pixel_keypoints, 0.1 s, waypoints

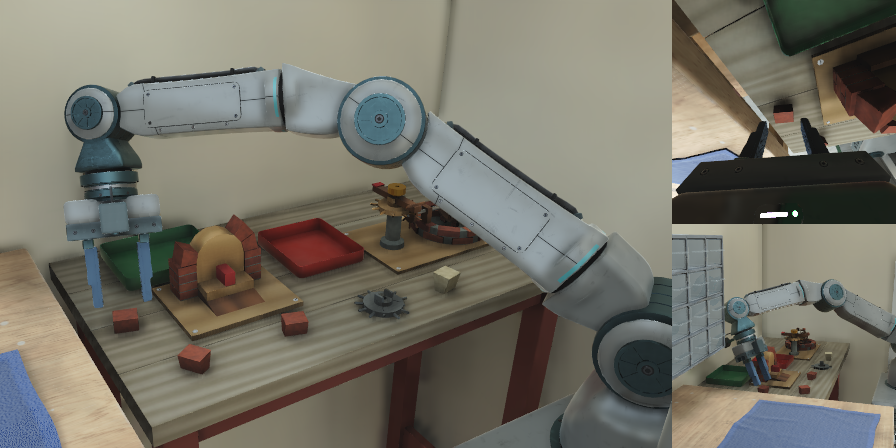R -267 88 848, 11 99 1, 94 -11 31, 47. Camera 497, 4 -91 -42

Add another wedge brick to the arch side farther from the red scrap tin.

R279488513
